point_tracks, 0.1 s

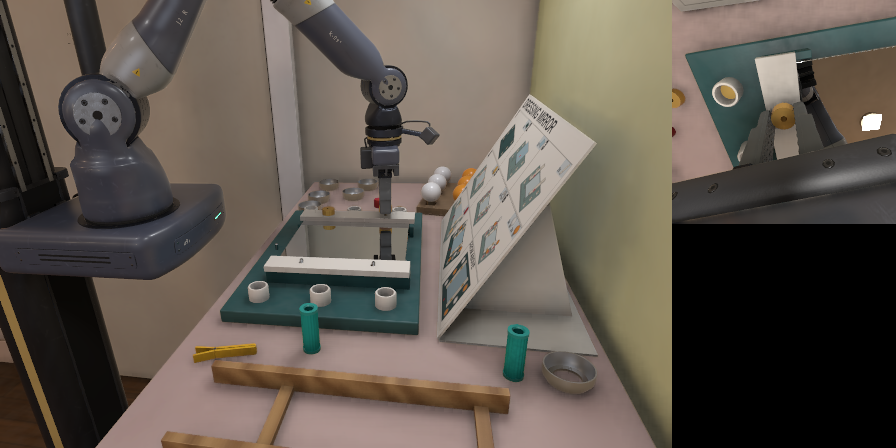R 96 -37 886, 5 93 37, -5 37 -93, 23. Base. Camera 375, -5 -93 -37
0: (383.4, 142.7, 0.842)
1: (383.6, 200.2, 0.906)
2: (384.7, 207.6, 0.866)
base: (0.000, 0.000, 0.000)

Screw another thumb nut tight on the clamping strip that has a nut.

0: (383.1, 145.0, 0.844)
1: (383.7, 204.2, 0.897)
2: (384.2, 207.6, 0.879)
